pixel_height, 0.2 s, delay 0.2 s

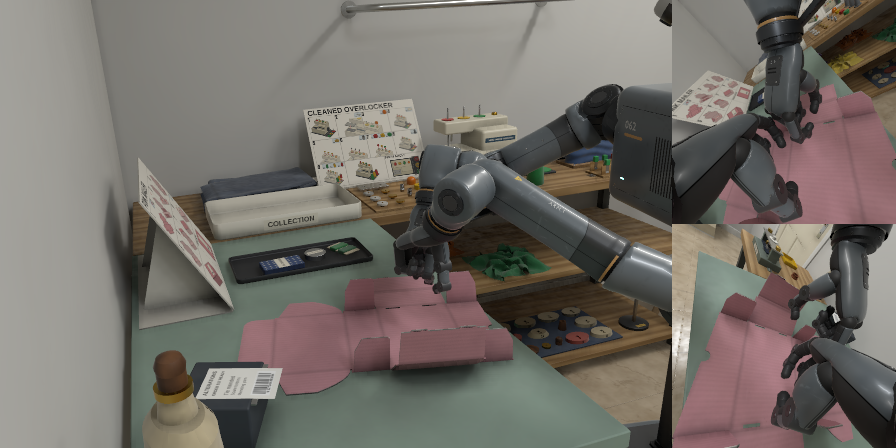R 155 492 1057, 0 99 13, -44 11 -89, 8, tips 18 30 107, 26 64 108, 6 43 74, -13 40 66. L 131 462 962, 0 100 0, 58 0 -82, 31, tips 17 -13 113, 27 -78 112, 6 -43 73, -13 -40 65. Base. Camera 581, -2 33 94, 100 5 0

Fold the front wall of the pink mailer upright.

R462256110500457515506t500495501i501503501m500500501r500500501 L422314052501499500537t500524509i502475513m500499501r500500501 B500500500
